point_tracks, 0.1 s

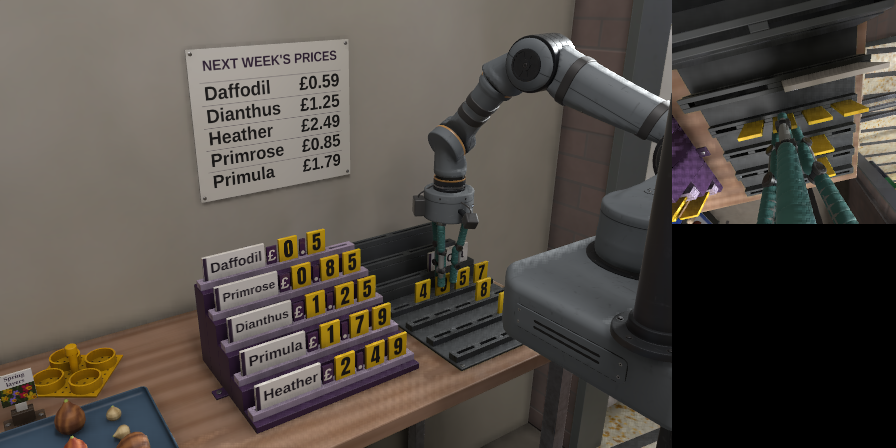R 231 113 1287, 2 93 36, 48 -32 82, 22. Base. Camera 623, -2 -93 -36
0: (446.2, 223.4, 1.243)
1: (440.2, 280.0, 1.270)
2: (446.7, 272.2, 1.304)
base: (0.000, 0.000, 0.000)

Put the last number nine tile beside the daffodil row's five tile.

0: (446.3, 223.2, 1.243)
1: (441.9, 277.7, 1.279)
2: (445.0, 274.0, 1.295)
